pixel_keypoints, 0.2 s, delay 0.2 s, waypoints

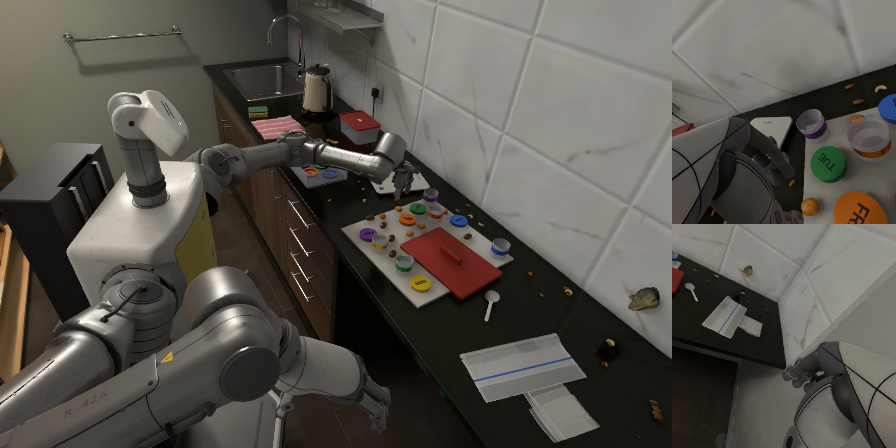R -10 243 566, -4 79 61, 100 3 3, 104, tips 9 -10 133, 25 112 135, 6 113 135, -11 113 131. L 215 -102 1400, -3 79 61, -49 52 -70, 36, tips 14 -25 134, 25 -76 135, 6 -77 135, -11 -43 72. Base. Camera 855, 4 -79 -61

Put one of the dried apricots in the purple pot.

R496689500447768500539771500i500500500 L570408505560462502568449507t500500500i500500500m500500500r500500500 B500501500
